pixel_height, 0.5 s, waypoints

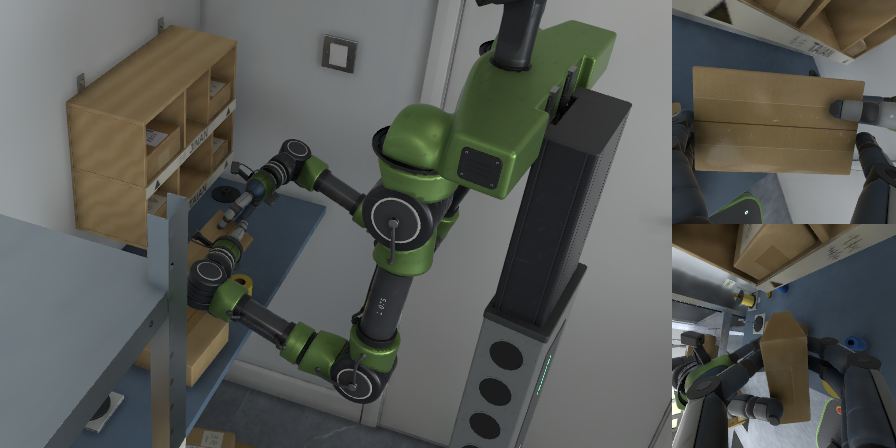R -127 1114 1537, -61 58 -54, 3 69 72, 33, tips 0 -24 144, 12 26 146, -12 27 146. L -135 1150 1486, -18 57 80, 60 -58 55, 126, tips 0 85 139, 12 -93 135, -12 -95 134. Base. Camera 1320, 6 57 82, 99 -11 0

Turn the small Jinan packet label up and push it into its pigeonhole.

R224222209504500503486t500526489i500476492m500475492 L214255187501501501500t500517489i500490493m500491493 B500500500
